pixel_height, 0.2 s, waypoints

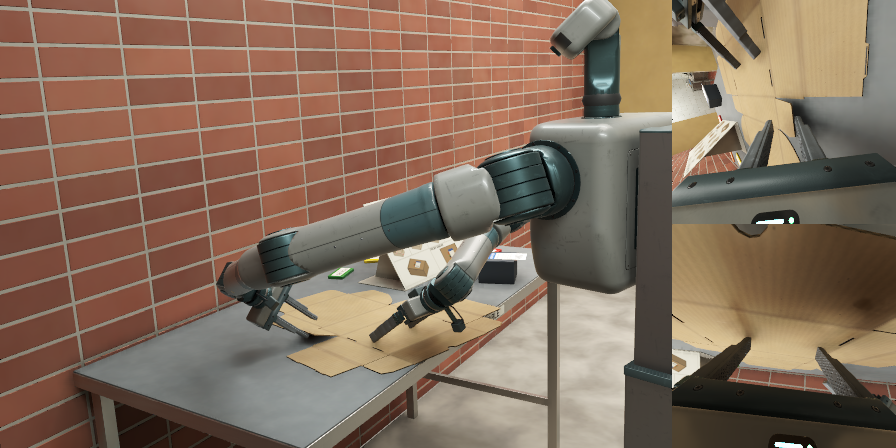R 108 605 1615, -51 61 60, -76 0 -65, 120. L -111 582 1623, 58 65 49, -49 76 -42, 40. Base. Camera 624, -1 20 98, 100 6 0

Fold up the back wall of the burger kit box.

R394334005497500497500 L311323040503500497500 B500500500
